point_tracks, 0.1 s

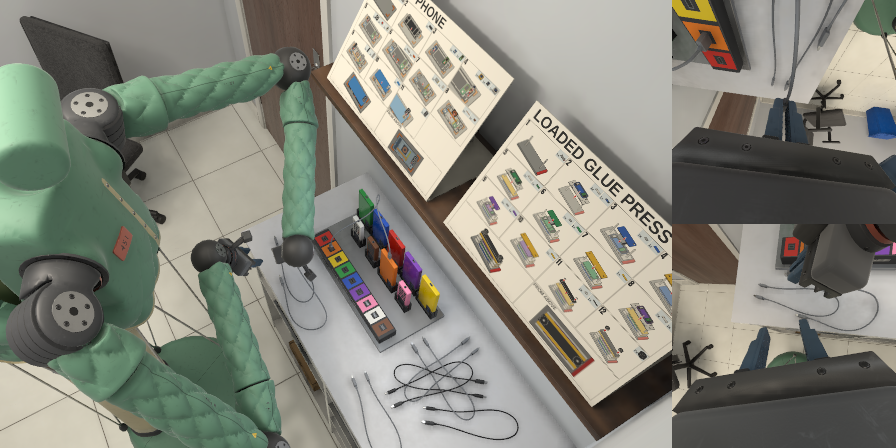R -239 94 1638, 39 5 92, 73 59 -35, 42. L -140 75 1715, -18 2 98, -93 33 -18, 6. Base. Camera 1625, -3 -54 -84
0: (227.5, 256.0, 1.528)
1: (243.8, 249.5, 1.649)
2: (258.6, 262.6, 1.627)
10: (292.7, 249.0, 1.597)
11: (284.1, 249.7, 1.712)
12: (292.3, 246.7, 1.717)
base: (0.000, 0.000, 0.000)

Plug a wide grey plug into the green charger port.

0: (234.9, 261.2, 1.571)
1: (252.2, 249.7, 1.688)
2: (267.8, 261.0, 1.666)
10: (289.1, 223.2, 1.570)
11: (281.6, 229.0, 1.685)
12: (288.1, 226.9, 1.689)
base: (0.000, 0.000, -0.001)
